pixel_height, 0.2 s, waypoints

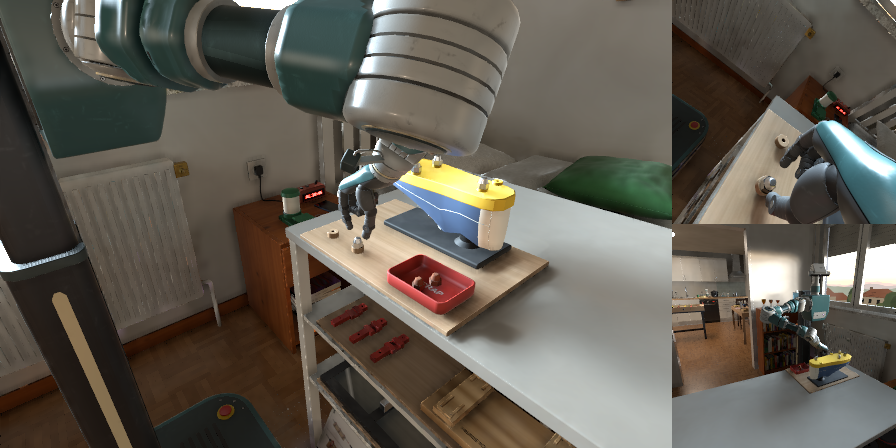R 29 337 649, -1 100 0, -60 0 80, 18, tips 15 24 124, 15 71 125, 6 43 74, -10 40 66, -21 39 59. Base. Camera 397, -2 45 89, 100 4 0

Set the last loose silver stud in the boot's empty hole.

R358236041500499500491t500506499i501495500m500500500r500500500l500500500 B500500500
